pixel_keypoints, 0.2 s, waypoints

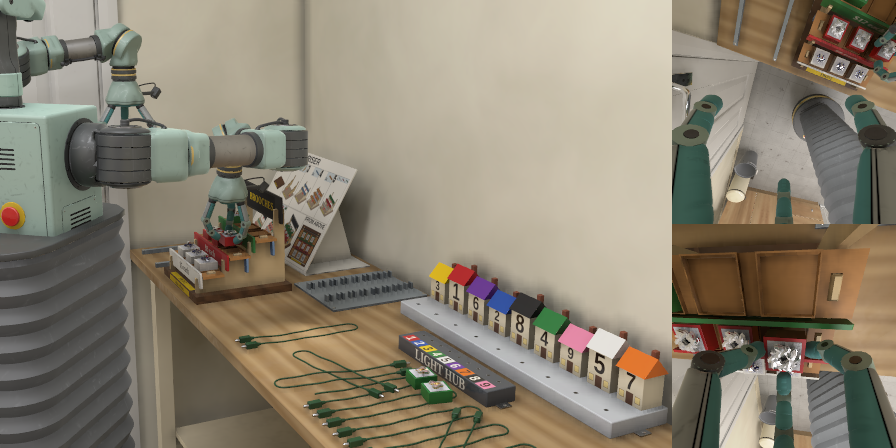R -262 26 2097, -9 94 33, -6 33 -94, 41, tips 0 -31 146, 27 17 146, -19 11 144. L -509 -199 2143, -1 97 24, 97 6 -23, 142, tips 0 82 147, 71 -41 147, -71 -41 147. Base. Camera 666, 1 -97 -24

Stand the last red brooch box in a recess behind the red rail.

R392446500392512497389522504t500506498i494491497m500500500 L289303500 B500500500
